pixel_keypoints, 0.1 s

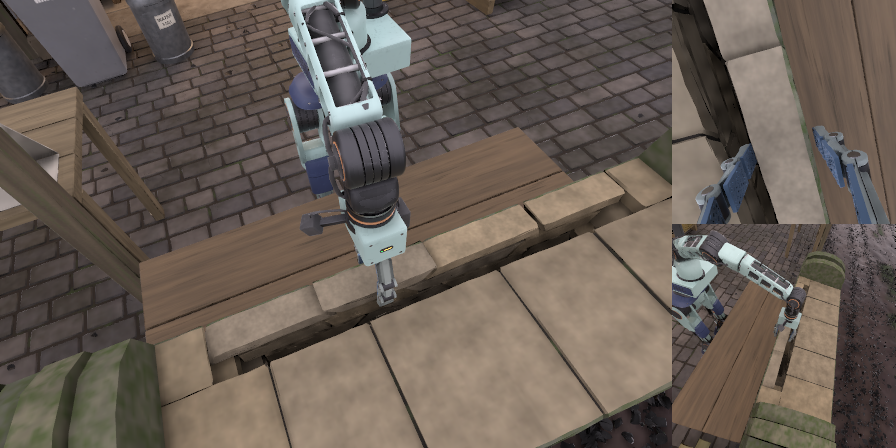R 64 85 658, 10 58 81, -35 -74 58, 72. Base. Camera 919, -10 -57 -81

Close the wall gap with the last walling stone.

R535497466549596470527530472 B500500500
